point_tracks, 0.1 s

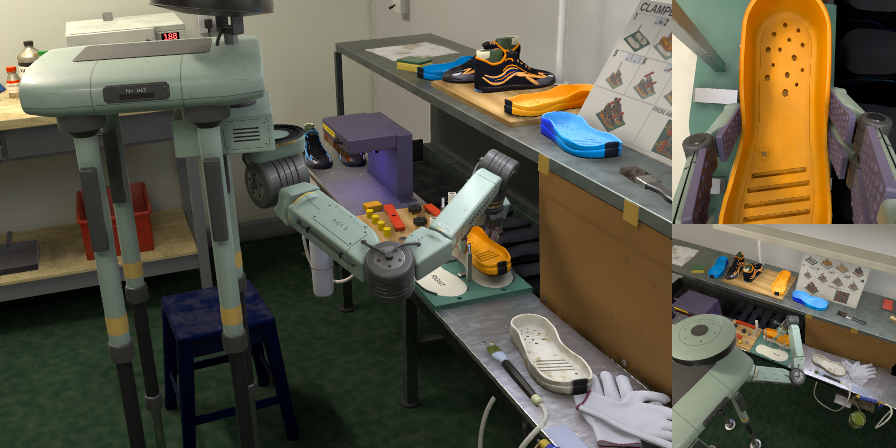R 335 40 1917, -6 64 77, 94 -23 26, 64. Base. Camera 859, -5 -92 -38
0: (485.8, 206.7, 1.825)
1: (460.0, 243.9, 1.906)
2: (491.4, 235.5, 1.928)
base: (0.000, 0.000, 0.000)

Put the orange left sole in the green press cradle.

0: (488.1, 214.5, 1.836)
1: (460.9, 251.0, 1.915)
2: (491.2, 244.3, 1.937)
